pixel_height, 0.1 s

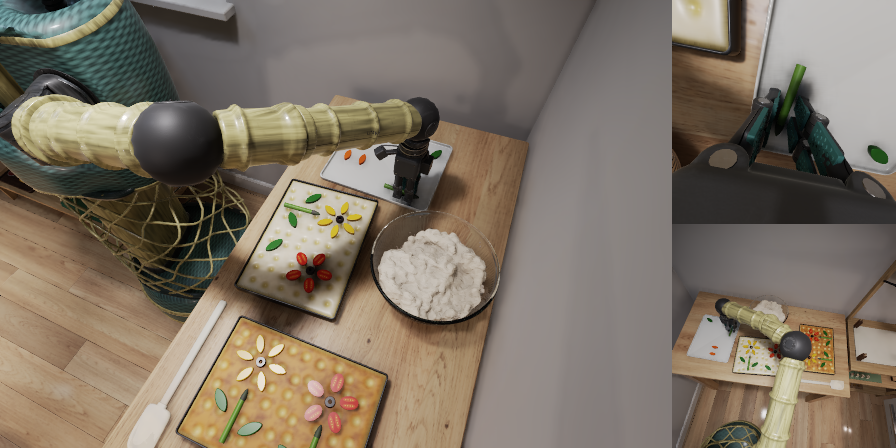R 148 780 626, 0 100 0, 45 0 90, 22. Camera 802, -3 83 56, 100 4 0

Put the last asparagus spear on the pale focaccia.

R404189021500500499501
